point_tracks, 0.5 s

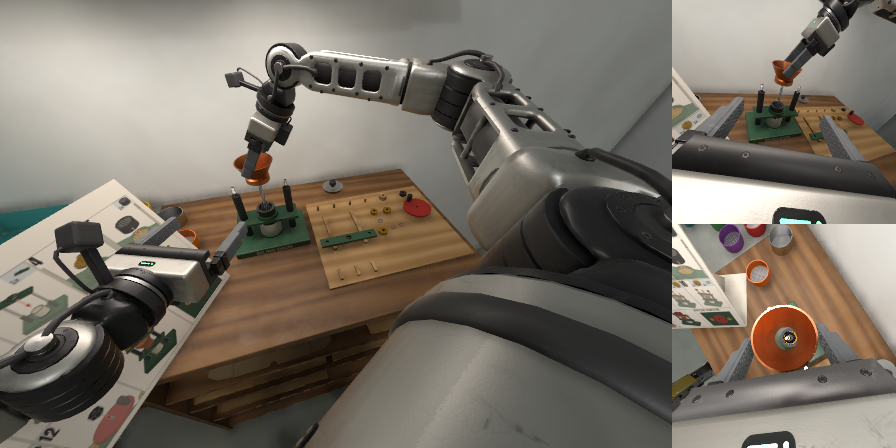R -183 -141 517, -50 60 63, 7 -69 72, 85. L -208 7 368, 10 -56 82, 99 7 -8, 106. Base. Head -44 44. Camera 501, 0 -72 -69
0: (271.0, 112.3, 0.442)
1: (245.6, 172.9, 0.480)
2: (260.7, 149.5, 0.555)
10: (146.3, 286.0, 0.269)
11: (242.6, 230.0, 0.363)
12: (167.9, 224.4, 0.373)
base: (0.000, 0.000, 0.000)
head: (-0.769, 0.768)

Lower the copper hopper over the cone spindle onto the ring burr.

0: (275.6, 155.1, 0.479)
1: (255.0, 204.5, 0.534)
2: (265.4, 177.4, 0.593)
10: (146.5, 286.0, 0.269)
11: (242.7, 230.0, 0.363)
12: (168.0, 224.4, 0.373)
